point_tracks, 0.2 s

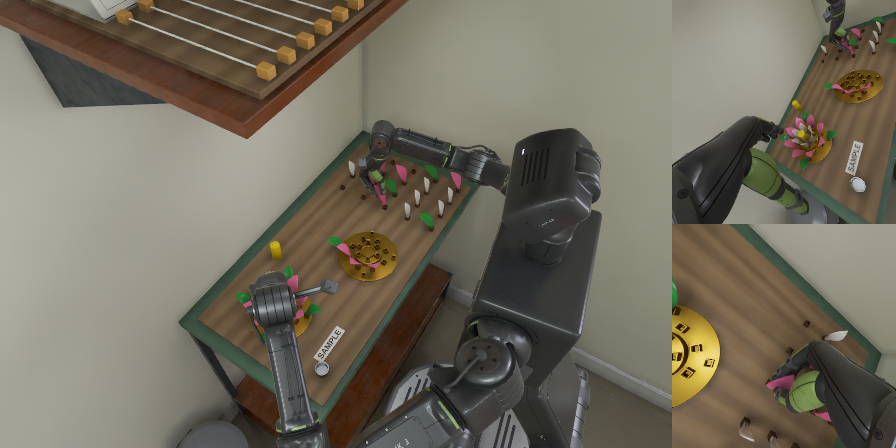R 139 -104 1492, 45 75 49, -69 -5 72, 3, tips 15 35 124, 25 53 126, 6 55 125, -9 40 58, -21 40 53. L -113 178 996, 4 63 78, 31 73 -61, 96, tips 15 12 123, 21 -106 124, 4 -106 125, -13 -107 122, -28 -104 102. Base. Camera 1192, -4 -63 -78
0: (362.5, 160.1, 1.434)
1: (381.3, 190.6, 1.484)
2: (375.7, 190.6, 1.501)
3: (0.015, 0.035, 0.124)
4: (0.025, 0.053, 0.126)
5: (0.006, 0.055, 0.125)
6: (-0.009, 0.040, 0.058)
7: (-0.021, 0.040, 0.053)
10: (274.0, 275.8, 0.903)
11: (289.1, 329.8, 0.961)
12: (275.8, 284.2, 1.032)
13: (0.015, 0.012, 0.123)
14: (0.021, -0.106, 0.124)
15: (0.004, -0.106, 0.125)
16: (-0.013, -0.107, 0.122)
17: (-0.028, -0.104, 0.102)
base: (0.000, 0.000, 0.000)

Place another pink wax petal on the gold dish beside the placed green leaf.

0: (357.3, 165.1, 1.414)
1: (376.0, 195.8, 1.466)
2: (371.3, 195.8, 1.480)
3: (0.017, 0.051, 0.119)
4: (0.022, 0.044, 0.123)
5: (0.006, 0.049, 0.122)
6: (-0.010, 0.041, 0.057)
7: (-0.021, 0.040, 0.052)
10: (273.9, 275.9, 0.903)
11: (289.0, 329.9, 0.961)
12: (275.7, 284.3, 1.032)
